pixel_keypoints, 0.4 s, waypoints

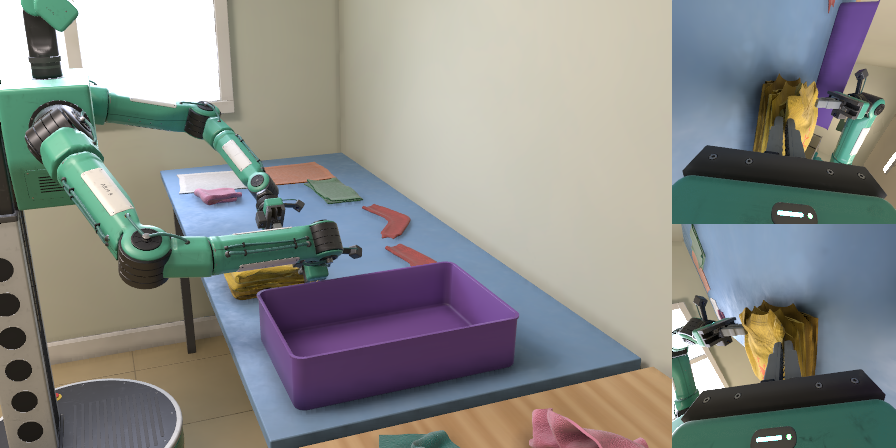R -80 106 1692, -26 34 90, 22 93 -28, 3. L -141 56 1848, 30 74 -60, 16 -66 -74, 5. Base. Camera 740, -2 -94 -34

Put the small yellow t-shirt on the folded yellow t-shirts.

R477542501464557501466571501 L434480502446527503445533500 B500500500
